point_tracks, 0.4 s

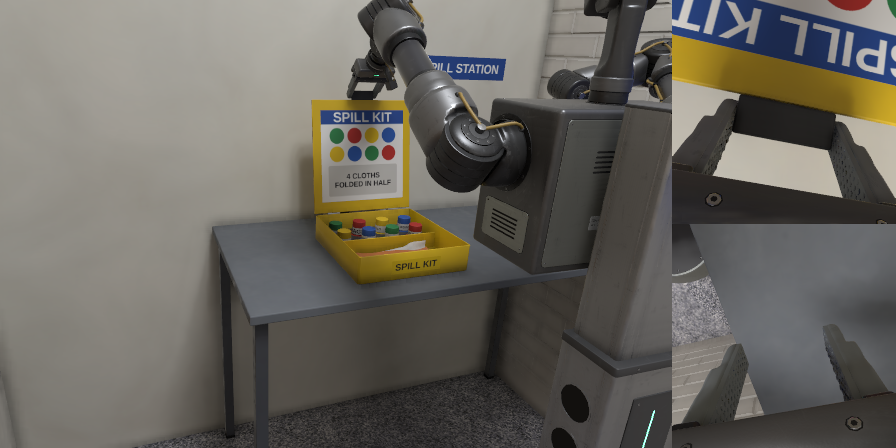R 573 -85 1373, -4 94 33, -35 -33 88, 60. L 78 -389 1483, -28 44 85, -94 7 -35, 70. Base. Camera 1340, 4 -94 -33
0: (550.4, 149.3, 1.333)
1: (552.9, 196.4, 1.338)
2: (532.2, 188.5, 1.408)
10: (375.2, 63.9, 1.381)
11: (347.2, 92.3, 1.468)
12: (374.8, 92.8, 1.499)
base: (0.000, 0.000, 0.000)

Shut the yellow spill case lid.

0: (550.5, 149.3, 1.334)
1: (553.0, 196.4, 1.338)
2: (532.3, 188.5, 1.408)
10: (379.5, 62.4, 1.360)
11: (351.4, 91.9, 1.447)
12: (378.4, 92.4, 1.477)
